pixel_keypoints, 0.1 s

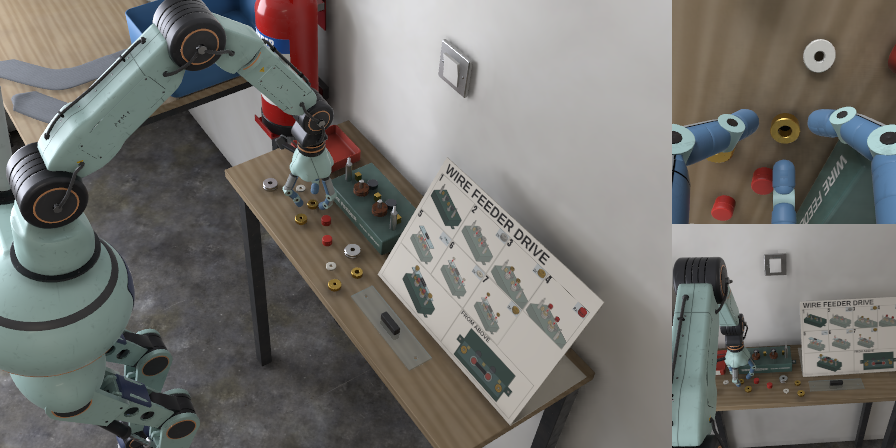R -53 -59 1873, -1 68 73, 94 -25 24, 42, tips 0 -29 147, 25 14 147, -25 15 147. Base. Camera 1361, 1 -68 -73

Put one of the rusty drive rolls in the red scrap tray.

R478386485464452485493441486t500500500i500500500m501500500 B500500500
